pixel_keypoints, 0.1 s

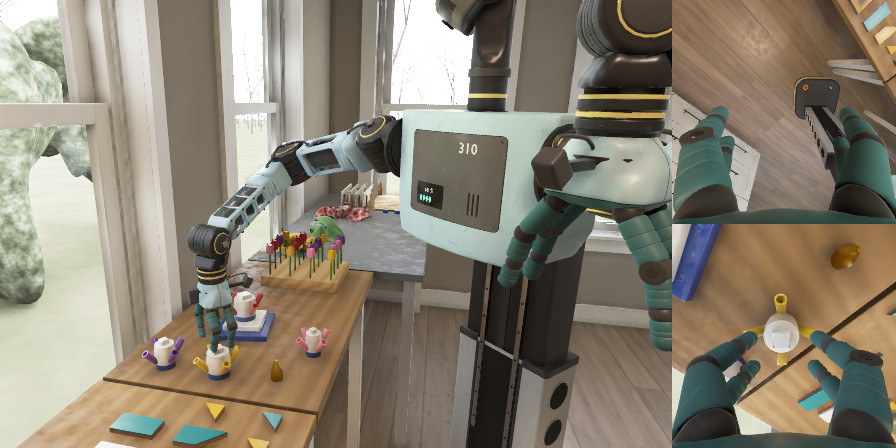R -265 248 1007, -1 97 26, 58 22 -79, 54, tips 19 -35 131, 19 35 131, -19 35 131, -19 -36 131. L 214 59 386, -1 97 26, -53 -23 81, 112, tips 19 66 131, 19 -66 131, -19 -66 131, -19 66 131. Base. Camera 604, 1 -97 -26

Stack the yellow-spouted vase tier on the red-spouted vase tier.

R379608512376673509387692515i500500500m500500500r500500500 L773391500 B500500500
